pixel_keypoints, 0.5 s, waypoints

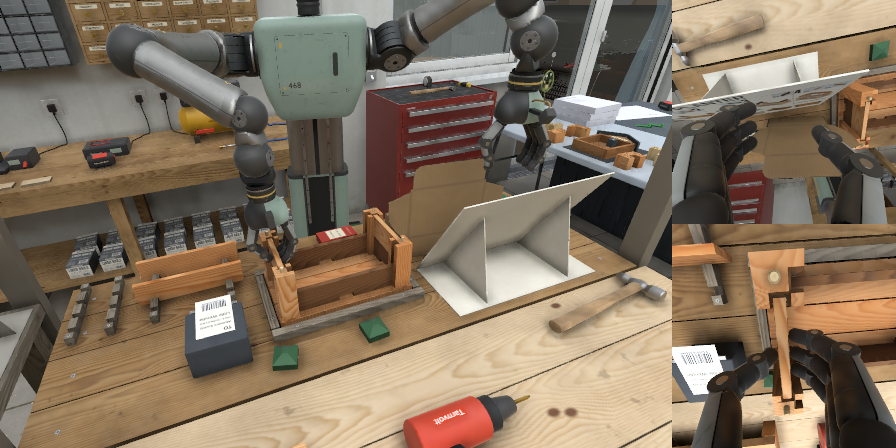R -138 68 858, 10 85 52, 93 -26 26, 12, tips 0 -16 144, 23 14 146, 0 14 147, -23 14 146. L 365 -134 799, 4 86 51, -99 9 -7, 64, tips 0 42 145, 23 -40 147, 0 -40 147, -23 -40 147. Base. Camera 1498, -4 -86 -51

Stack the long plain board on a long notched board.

R402445467405522464423511477t500496501i500505501m500506500r500505501 L682318501650407500691402501t500500500i500500500m500500500r500500500 B500500500
